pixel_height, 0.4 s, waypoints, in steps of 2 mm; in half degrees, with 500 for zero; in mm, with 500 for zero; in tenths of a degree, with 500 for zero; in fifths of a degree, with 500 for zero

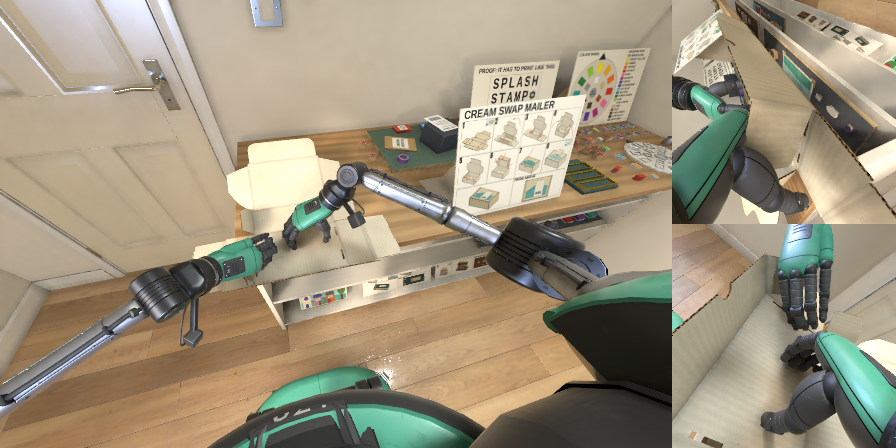R -56 490 338, -1 100 0, -98 -1 -22, 69, tips 15 5 125, 21 89 125, 4 89 125, -12 90 122, -28 91 108. L -202 475 291, -26 61 75, -96 -11 -25, 80, tips 15 0 124, 21 -94 126, 4 -95 125, -12 -94 122, -27 -94 107. Base. Head -14 45. Camera 1308, 2 78 63, 100 -3 0

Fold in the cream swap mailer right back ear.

R310243403499500498485t501505500i500500500m500495501r500499500l500500500 L250245413500500500501t501500501i500500500m500500500r500500500l499498499 B500500500 E500500
